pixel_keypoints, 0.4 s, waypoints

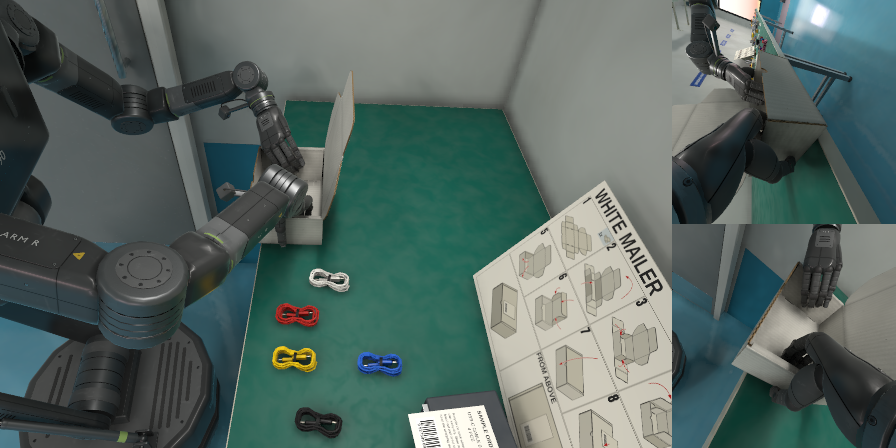R -109 18 976, -4 74 67, 6 -67 74, 38, tips 15 20 124, 21 73 125, 4 73 125, -13 73 121, -28 75 109. L -109 -144 1116, 54 64 54, -1 -64 77, 27, tips 15 -30 123, 21 -72 125, 4 -71 125, -12 -70 121, -28 -91 109. Base. Camera 1533, 4 -70 -71

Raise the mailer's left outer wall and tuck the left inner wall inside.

R446447505446530501450499506t500500500i500508502m500500500r500500500l500500500 L424355502455406494454414508t501490498i499511498m500505499r500502500l500502500 B500500500
